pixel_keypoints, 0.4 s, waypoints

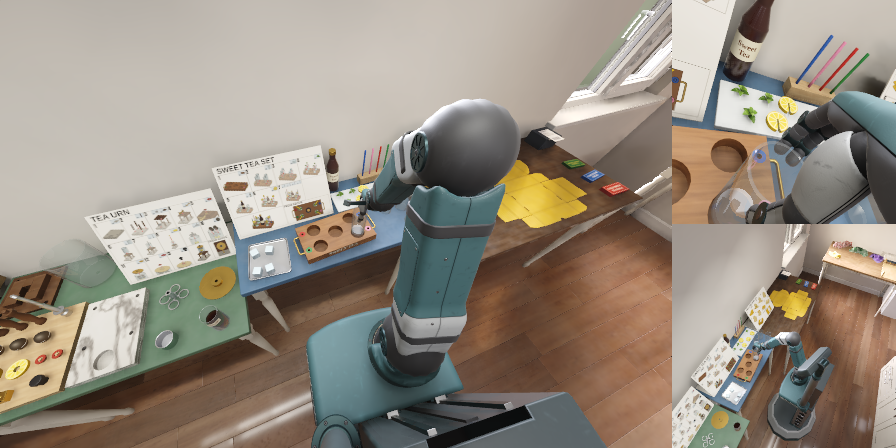R 92 -44 830, -17 57 80, 17 -78 60, 51, tips 15 12 124, 21 78 125, 4 77 125. Base. Head -13 53. Camera 798, 0 -61 -80

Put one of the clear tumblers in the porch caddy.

R533448503523490508524473497t501517498i500490498m500494499 B500500500
